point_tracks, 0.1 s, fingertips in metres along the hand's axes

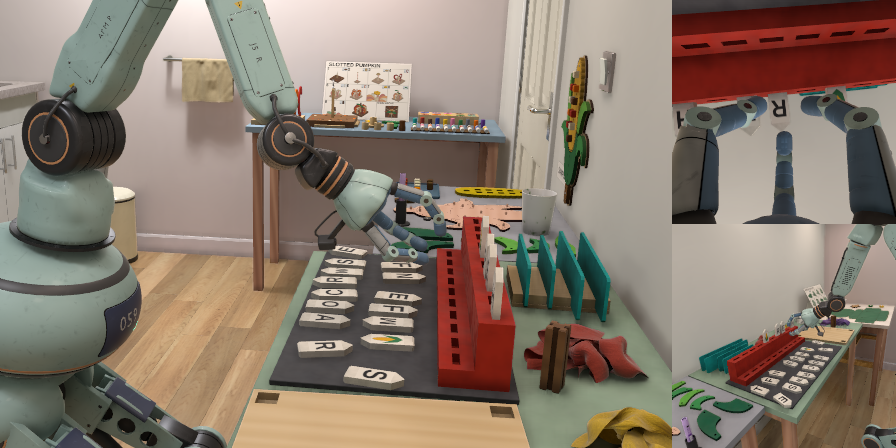R 131 27 1104, 81 57 17, 36 -70 62, 39, tips 0 -27 147, 24 14 147, -24 14 147. Base. Camera 1204, 2 -96 -27
0: (358.4, 194.9, 1.083)
1: (418.3, 256.2, 1.085)
2: (429.6, 227.7, 1.122)
3 thumb: (0.000, -0.027, 0.147)
4 index: (0.024, 0.014, 0.147)
5 middle: (-0.024, 0.014, 0.147)
base: (0.000, 0.000, 0.000)

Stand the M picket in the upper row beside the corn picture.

0: (351.8, 197.7, 1.083)
1: (413.1, 257.9, 1.082)
2: (415.2, 237.4, 1.133)
3 thumb: (0.000, -0.027, 0.146)
